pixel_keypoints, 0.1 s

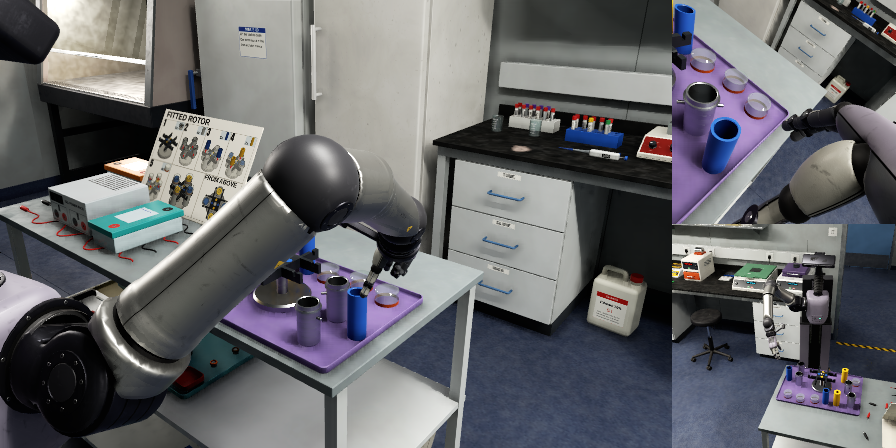R 72 94 989, -33 78 53, 50 -33 80, 81, tips 13 -11 103, 20 89 104, 5 89 105, -9 34 55. Base. Camera 627, 0 -93 -38

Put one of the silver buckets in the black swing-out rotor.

R533507514483580548521544529t500500500m500500500r500500500
